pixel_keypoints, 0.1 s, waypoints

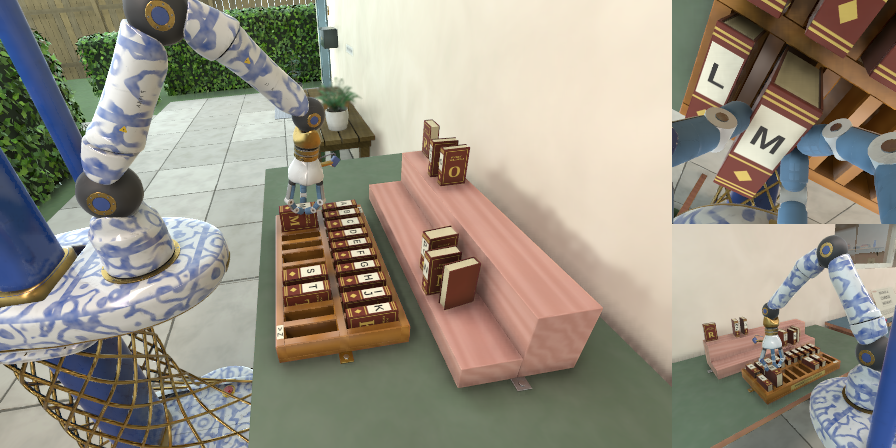R -84 -43 929, -9 79 60, 13 61 -78, 25, tips 0 -30 147, 8 13 141, -9 13 142. Base. Camera 1430, -7 -84 -55

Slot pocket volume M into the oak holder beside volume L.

R470431520468483513469494525t500502499i500499499m500499499 B500500500
